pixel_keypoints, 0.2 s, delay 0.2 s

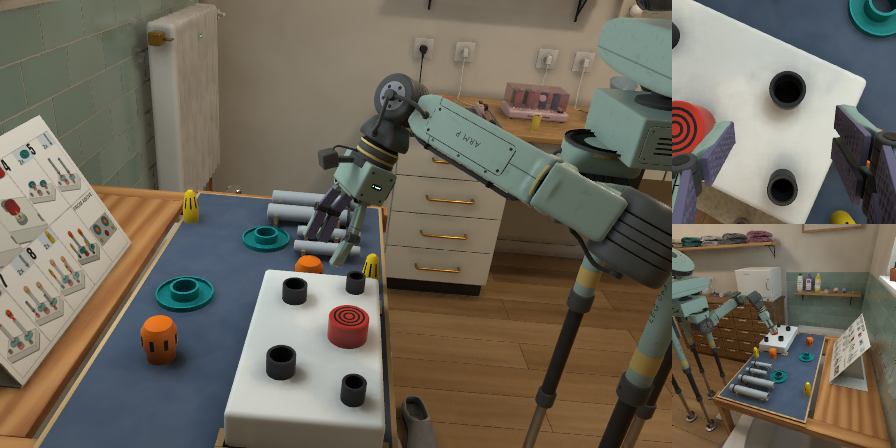R -11 31 877, -45 85 26, -38 -45 81, 74. Base. Camera 603, 8 -89 -46

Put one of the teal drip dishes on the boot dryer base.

R500409592473517602465481595 B500500500
